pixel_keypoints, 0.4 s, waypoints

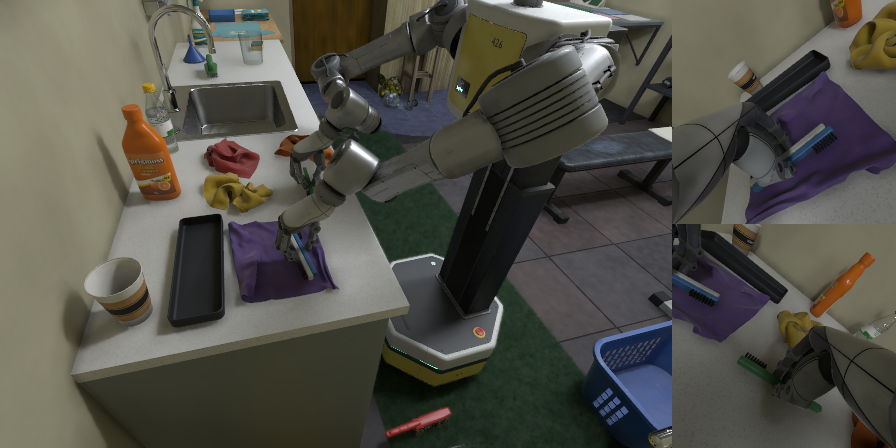R -78 -117 969, -3 75 66, -98 12 -18, 7, tips 16 35 135, 25 58 136, 7 59 136, -11 59 131. L -81 53 778, -2 76 65, 94 -20 27, 19, tips 16 -33 134, 25 -68 135, 7 -67 135, -11 -65 132. Base. Camera 1505, 3 -75 -66

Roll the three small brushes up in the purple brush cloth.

R470379501474436500468437501t501511497i498493498m500499500r500499499 L450464506458529498448530506t501491498i499504499m500502499r500502499 B500500500
